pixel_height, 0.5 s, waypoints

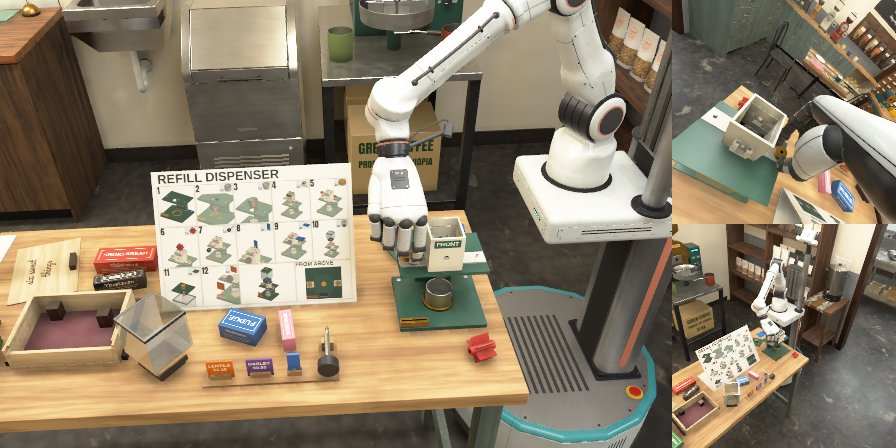R 121 785 934, 1 100 0, 5 0 -100, 6, tips 10 46 177, 32 83 178, 9 63 99, -14 59 88, -30 58 80. Base. Camera 940, -2 61 80, 100 3 0

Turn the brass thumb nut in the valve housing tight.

R407250155500500500494t513497499i490504499m500500499r500500499l500500500 B500500500
